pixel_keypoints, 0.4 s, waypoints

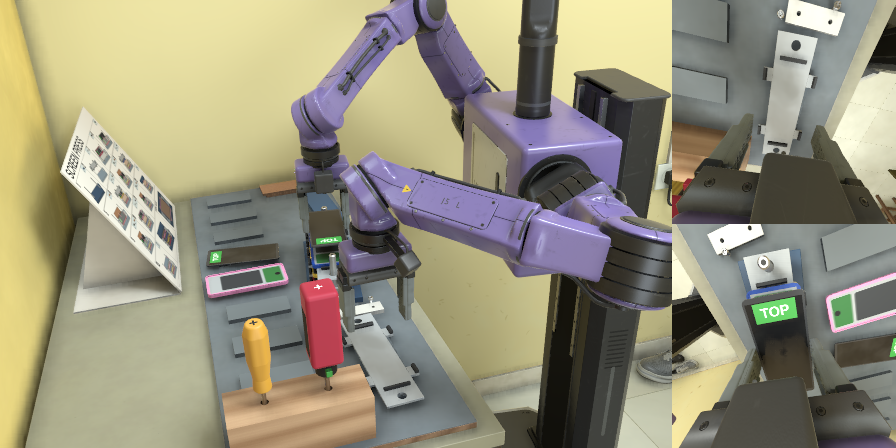R -19 -3 1228, 6 89 45, -99 10 -7, 65. L 61 135 980, 5 89 45, 96 -17 22, 78. Base. Camera 662, -6 -89 -45

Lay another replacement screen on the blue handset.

R486423506511508505469514506 L542548489574644489513664488 B500500500
